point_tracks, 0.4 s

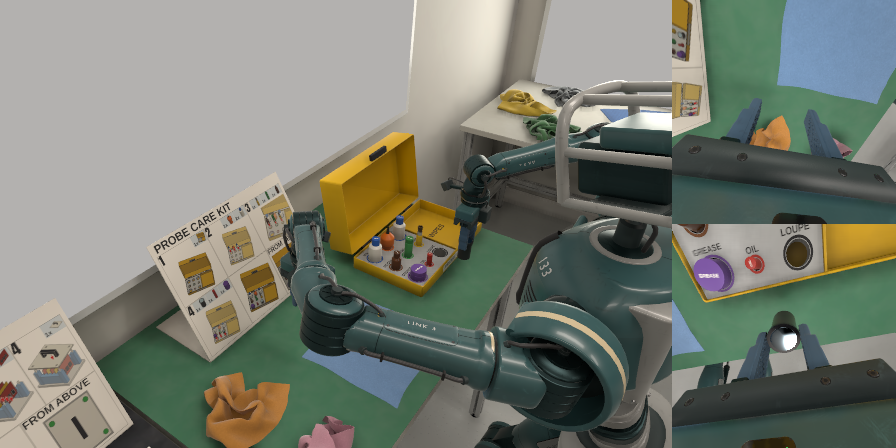R 343 44 1413, -1 83 56, 57 -45 68, 38. L -59 177 1164, -1 82 57, 80 34 -49, 56. Base. Camera 1753, 0 -83 -56
0: (472.5, 200.7, 1.346)
1: (461.1, 245.1, 1.393)
2: (470.1, 234.6, 1.432)
10: (306.3, 261.6, 1.096)
11: (321.5, 312.5, 1.146)
12: (294.2, 297.8, 1.183)
base: (0.000, 0.000, 0.000)

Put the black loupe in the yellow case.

0: (454.2, 188.7, 1.401)
1: (444.0, 231.4, 1.449)
2: (452.7, 222.1, 1.487)
10: (306.2, 261.6, 1.096)
11: (321.4, 312.4, 1.146)
12: (294.1, 297.8, 1.183)
